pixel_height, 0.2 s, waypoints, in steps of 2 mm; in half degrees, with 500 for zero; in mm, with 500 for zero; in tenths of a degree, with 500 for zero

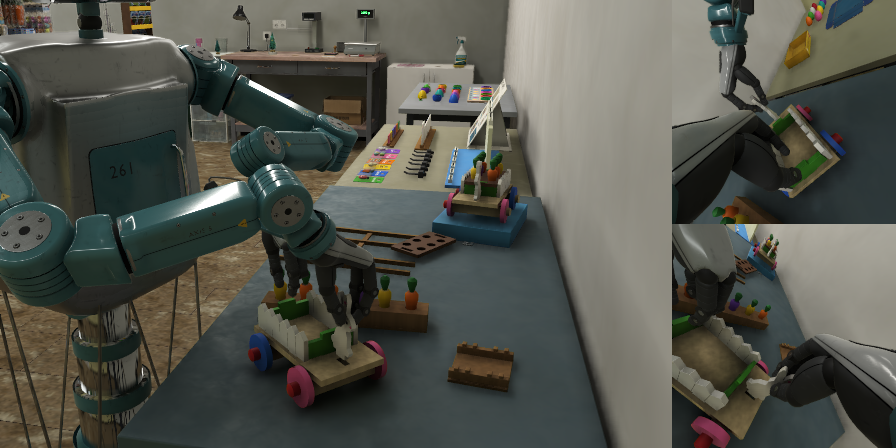R 14 418 844, 3 100 1, 82 -3 58, 3, tips 16 39 124, 24 57 125, 7 57 126. L -81 433 983, 1 100 1, -56 0 83, 13, tips 15 -27 125, 15 -67 126, 6 -43 74. Base. Camera 1403, 0 32 95, 100 0 0

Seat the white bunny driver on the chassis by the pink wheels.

R345314492500500500497t502513495i499494498m500494497 L284288480499499501501t500500500i501500500m500499500 B500500500
